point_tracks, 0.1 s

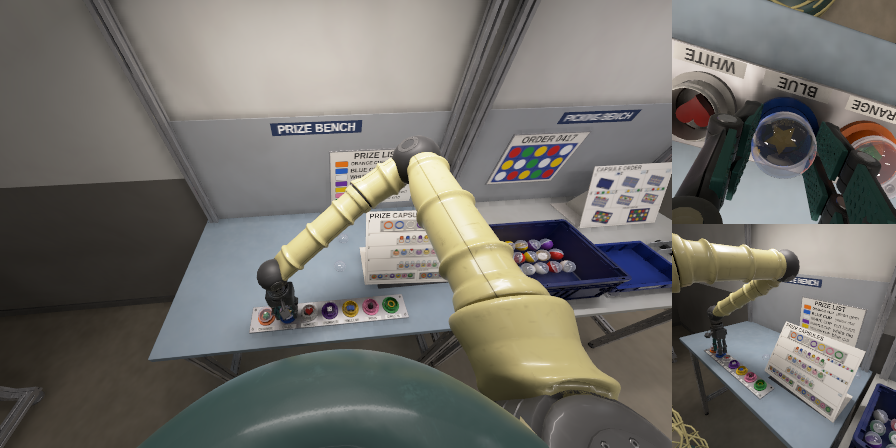R -174 304 789, 1 70 71, -100 7 -6, 46. Base. Camera 825, 0 -70 -72
0: (279.4, 292.9, 0.704)
1: (295.0, 308.3, 0.791)
2: (276.1, 310.1, 0.787)
base: (0.000, 0.000, 0.000)

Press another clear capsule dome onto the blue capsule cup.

0: (279.2, 292.6, 0.700)
1: (293.4, 308.2, 0.788)
2: (277.4, 309.7, 0.784)
